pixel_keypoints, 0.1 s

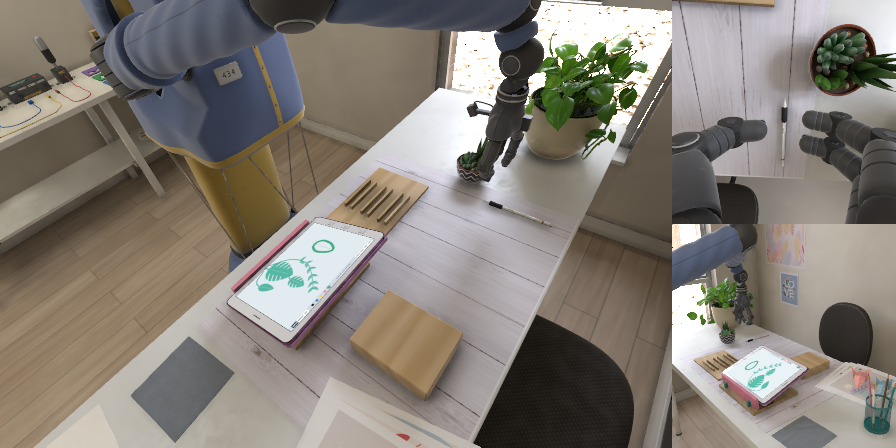R 384 -134 863, 12 68 72, 64 -61 47, 36, tips 0 -30 159, 15 29 160, -15 29 160. Base. Camera 698, -12 -68 -72

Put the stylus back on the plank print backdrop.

R664346496649419498657404494t500500500i500500500m500500500 B500500500
